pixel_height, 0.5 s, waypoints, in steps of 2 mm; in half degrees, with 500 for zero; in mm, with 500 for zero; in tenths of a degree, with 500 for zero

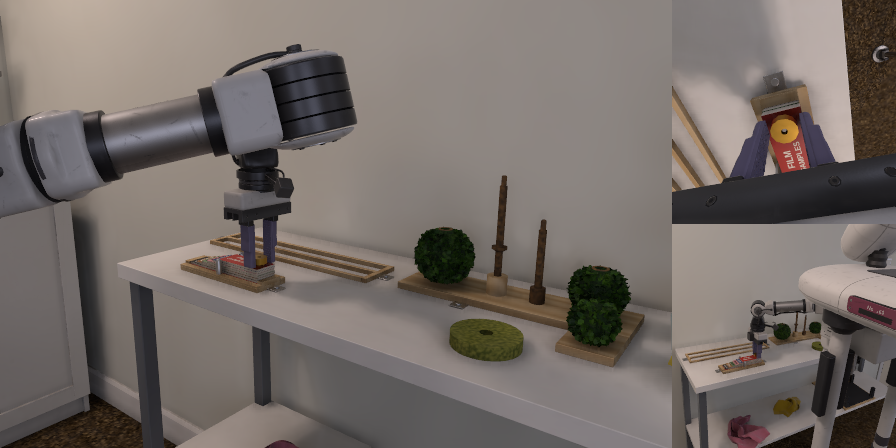R -130 276 932, 0 100 -1, -65 -1 -76, 34. Base. Camera 1105, 0 23 97, 100 0 0

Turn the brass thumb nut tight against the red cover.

R259257414501374501500 B500500500
